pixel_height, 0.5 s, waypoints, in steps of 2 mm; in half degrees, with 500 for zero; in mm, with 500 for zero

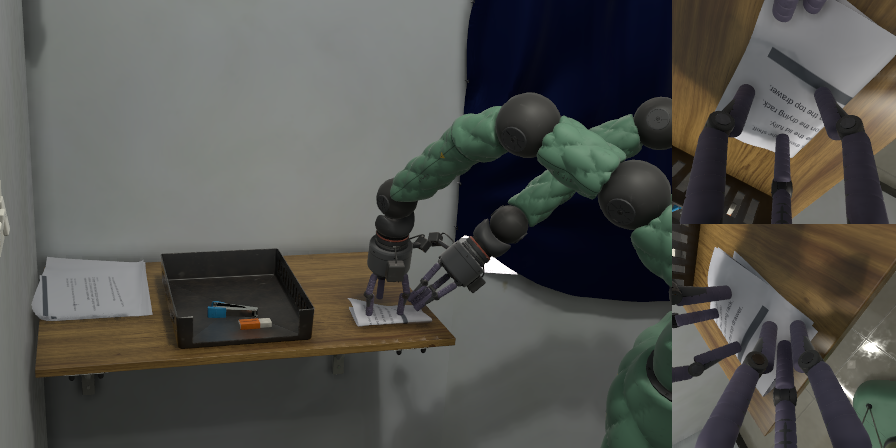R 194 721 1772, -74 67 -12, 19 37 91, 14. L 124 709 1717, -4 97 24, 93 12 -34, 58. Camera 1591, 1 30 95, 100 -4 0

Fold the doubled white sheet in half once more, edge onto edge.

R415302433500500499501 L382303442500500500500
